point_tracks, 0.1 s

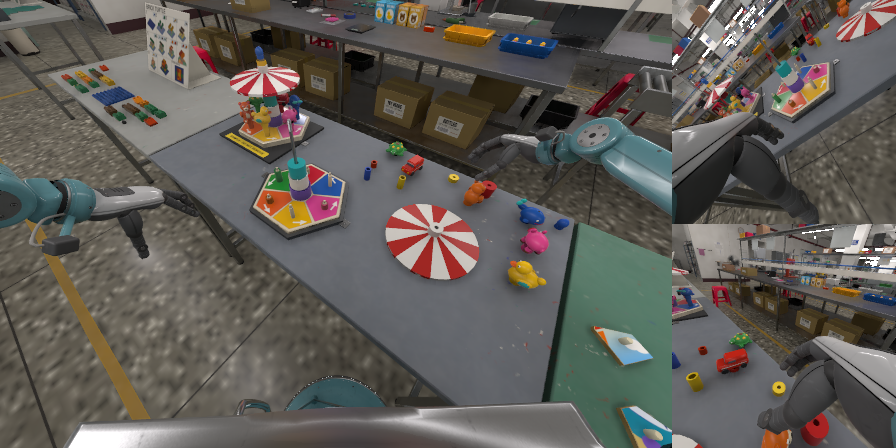R 381 -156 605, -57 42 71, 17 -78 60, 67, tips 15 6 124, 21 87 125, 4 88 125. L -342 14 461, 0 61 79, -47 70 -53, 96, tips 15 12 123, 21 -106 124, 4 -106 125. Base. Camera 484, 0 -61 -79
0: (528.4, 133.8, 0.520)
1: (479.6, 175.6, 0.579)
2: (472.9, 155.5, 0.631)
3: (0.015, 0.006, 0.124)
4: (0.021, 0.087, 0.125)
5: (0.004, 0.088, 0.125)
10: (124.7, 187.0, 0.365)
11: (142.4, 251.6, 0.430)
12: (191.4, 210.8, 0.492)
13: (0.015, 0.012, 0.123)
14: (0.021, -0.106, 0.124)
15: (0.004, -0.106, 0.125)
base: (0.000, 0.000, 0.000)

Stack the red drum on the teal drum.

0: (543.2, 142.9, 0.531)
1: (492.6, 182.0, 0.592)
2: (486.6, 161.9, 0.644)
10: (124.7, 186.8, 0.365)
11: (142.3, 251.5, 0.430)
12: (191.4, 210.7, 0.492)
